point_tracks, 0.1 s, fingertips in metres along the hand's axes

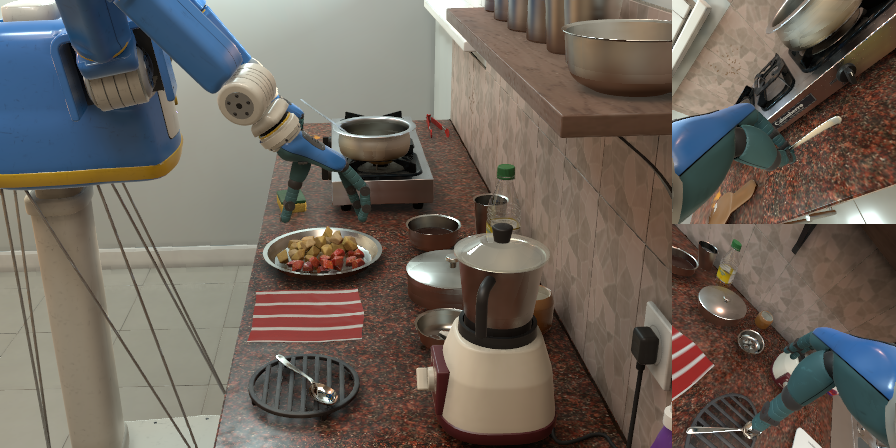R -19 -17 1257, 3 93 37, 100 -6 8, 96, tips 15 -12 123, 21 106 124, 4 106 125. L -127 -233 2302, 1 91 42, -98 9 -17, 0, tips 14 -41 125, 17 -50 125, 6 -44 68. Base. Camera 736, -3 -93 -37
0: (320.0, 137.1, 1.212)
1: (285.0, 214.2, 1.252)
2: (359.6, 209.9, 1.262)
3 thumb: (0.015, -0.012, 0.123)
4 index: (0.021, 0.106, 0.124)
5 middle: (0.004, 0.106, 0.125)
10: (288.9, 99.6, 2.252)
11: (286.7, 141.0, 2.300)
12: (293.7, 140.5, 2.303)
13 thumb: (0.014, -0.041, 0.125)
14 index: (0.017, -0.050, 0.125)
15 middle: (0.006, -0.044, 0.068)
base: (0.000, 0.000, 0.000)

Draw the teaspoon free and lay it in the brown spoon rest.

0: (320.4, 137.0, 1.213)
1: (285.4, 214.0, 1.253)
2: (360.0, 209.8, 1.262)
10: (289.0, 99.8, 2.252)
11: (286.8, 141.2, 2.300)
12: (294.0, 140.7, 2.304)
13 thumb: (0.016, -0.046, 0.124)
14 index: (0.018, -0.045, 0.123)
15 middle: (0.006, -0.044, 0.067)
base: (0.006, 0.064, 0.000)
